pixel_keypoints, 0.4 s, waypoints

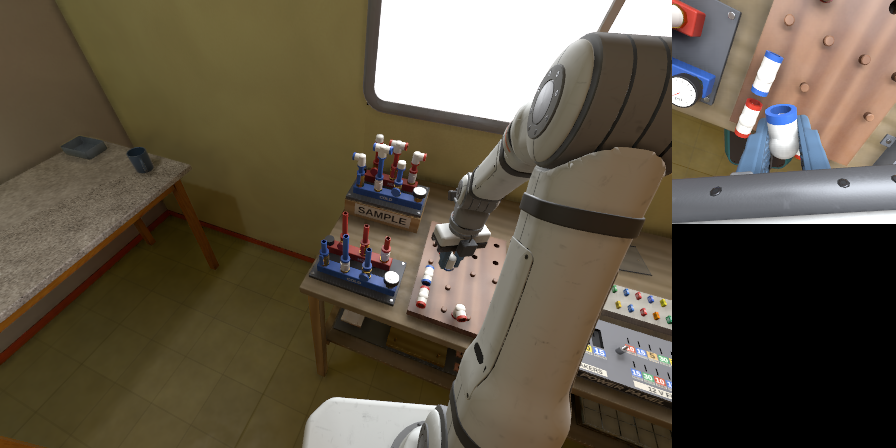R 280 95 761, 0 70 71, 99 -9 9, 23. Base. Camera 743, 0 -70 -72

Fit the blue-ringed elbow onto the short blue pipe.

R562460480552518480559513485 B500500500
